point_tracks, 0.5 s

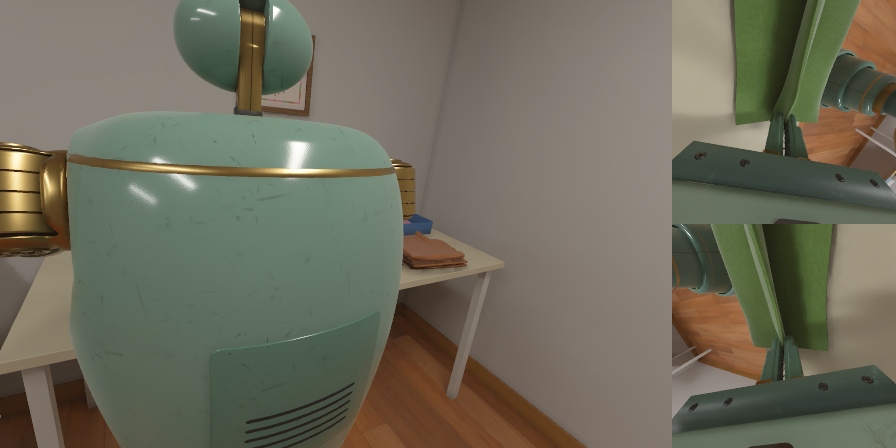R -198 183 1052, 14 99 -8, -52 14 84, 4. L -412 203 918, 14 99 -7, 52 -13 -85, 4. Base. Camera 564, 11 -94 -31
0: (266.0, 243.8, 1.062)
1: (272.3, 282.4, 1.042)
2: (269.5, 282.4, 1.062)
10: (177.1, 253.9, 0.926)
11: (182.3, 298.6, 0.907)
12: (181.1, 298.1, 0.928)
base: (0.000, 0.000, 0.000)

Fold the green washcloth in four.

0: (265.8, 243.6, 1.065)
1: (271.9, 282.1, 1.046)
2: (269.6, 282.1, 1.063)
10: (177.0, 253.1, 0.930)
11: (182.1, 297.5, 0.913)
12: (181.1, 297.2, 0.930)
